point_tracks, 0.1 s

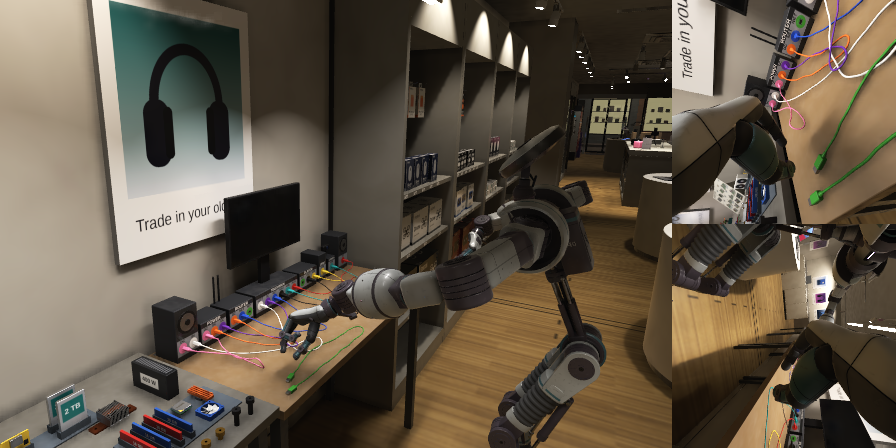R 572 185 2203, -75 66 8, 0 12 -99, 16, tips 21 33 153, 23 84 155, 9 54 92. L -144 400 1482, -42 87 -27, 84 25 -49, 16, tips 21 -32 153, 23 -84 155, 9 -54 93. Base. Camera 835, 1 -97 -24
0: (476.2, 245.7, 2.193)
1: (455.5, 261.5, 2.220)
2: (457.5, 263.0, 2.185)
3: (0.021, 0.033, 0.153)
4: (0.023, 0.084, 0.155)
5: (0.009, 0.054, 0.092)
10: (306.2, 314.5, 1.514)
11: (294.1, 351.5, 1.473)
12: (285.2, 347.2, 1.490)
13: (0.021, -0.032, 0.153)
14: (0.023, -0.084, 0.155)
15: (0.009, -0.054, 0.093)
base: (0.000, 0.000, 0.000)

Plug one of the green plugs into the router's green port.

0: (476.1, 245.7, 2.193)
1: (455.4, 261.5, 2.221)
2: (457.4, 263.1, 2.185)
3: (0.021, 0.032, 0.153)
5: (0.009, 0.054, 0.093)
10: (305.7, 315.3, 1.512)
11: (293.8, 352.5, 1.470)
12: (284.9, 348.2, 1.487)
13: (0.022, -0.032, 0.153)
15: (0.009, -0.054, 0.092)
